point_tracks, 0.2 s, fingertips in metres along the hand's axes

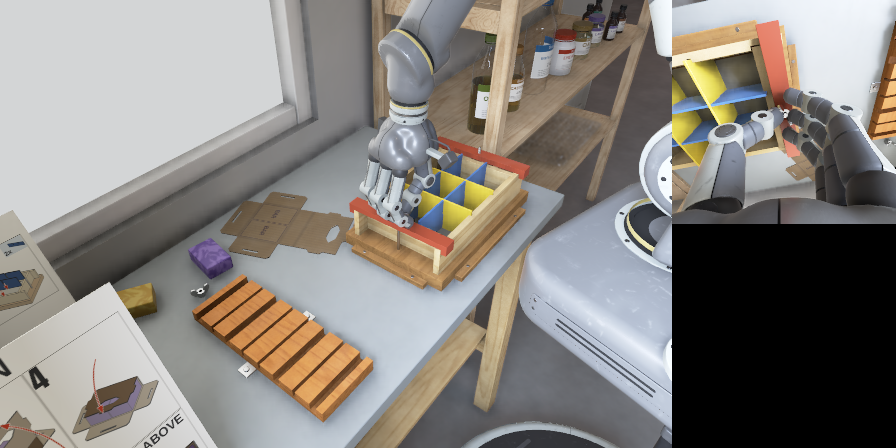R 114 -28 911, 0 81 59, -81 35 -47, 5, tips 0 -13 174, 30 8 175, 0 15 178, -30 9 175. Camera 675, -6 -78 -62
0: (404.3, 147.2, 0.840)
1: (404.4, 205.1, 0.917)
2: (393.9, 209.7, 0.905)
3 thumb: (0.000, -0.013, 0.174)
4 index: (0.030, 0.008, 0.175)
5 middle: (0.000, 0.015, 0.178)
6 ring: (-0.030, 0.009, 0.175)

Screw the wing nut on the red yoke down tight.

0: (405.7, 148.6, 0.836)
1: (404.9, 207.2, 0.911)
2: (394.1, 208.5, 0.908)
3 thumb: (0.000, -0.007, 0.171)
4 index: (0.030, 0.008, 0.176)
5 middle: (0.000, 0.007, 0.175)
6 ring: (-0.030, 0.009, 0.176)
